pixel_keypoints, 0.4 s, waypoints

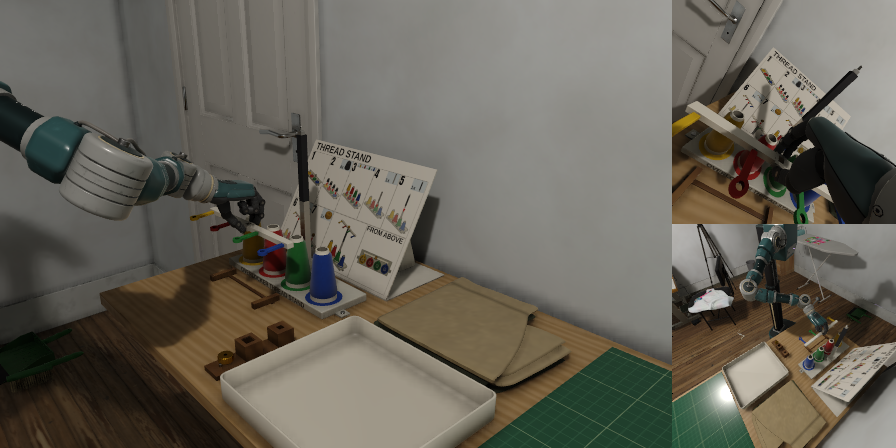R -192 -2 1281, 28 79 55, 70 -56 45, 18, tips 15 30 124, 23 63 125, 7 63 125, -10 41 56, -22 41 51. Base. Camera 1384, -2 -94 -35

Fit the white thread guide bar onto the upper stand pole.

R403353484416433483424426479t503528489i498486495m499488495r499502499l500501499 B500500500
